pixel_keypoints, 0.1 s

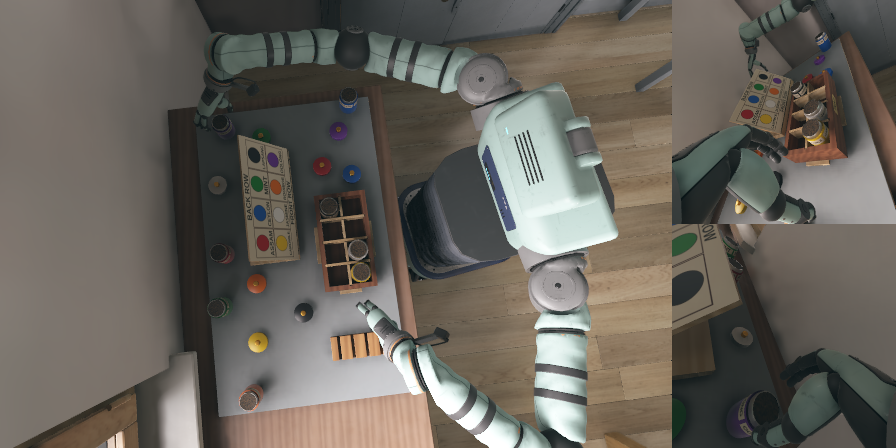R -300 -270 1039, 1 14 99, -76 64 -9, 60, tips 13 3 105, 18 75 106, 3 76 106. L 94 211 920, 0 14 99, 72 69 -10, 59, tips 12 -3 104, 18 -75 105, 3 -75 105. Base. Camera 1105, 0 -14 -99

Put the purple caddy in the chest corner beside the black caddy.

R369314511397328510370360509t500500500i500499500m500499500 L546645500554658500527617500t500501500i500500500m500500500 B500500500
